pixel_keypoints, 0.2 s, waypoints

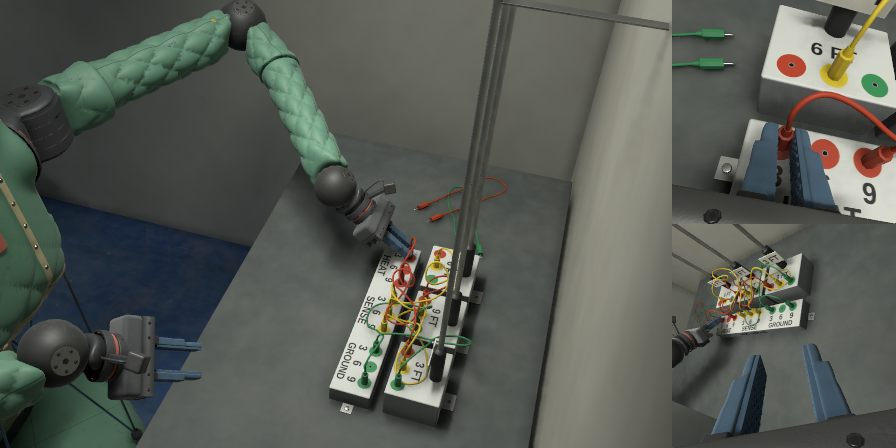R -212 201 1165, 74 16 66, 5 95 -30, 31. L 151 54 1699, 73 63 26, -31 64 -70, 11. Base. Camera 1249, 1 -74 -68

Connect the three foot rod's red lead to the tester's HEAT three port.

R282696500356678500356730500 L530488503568547507570538502 B500500500
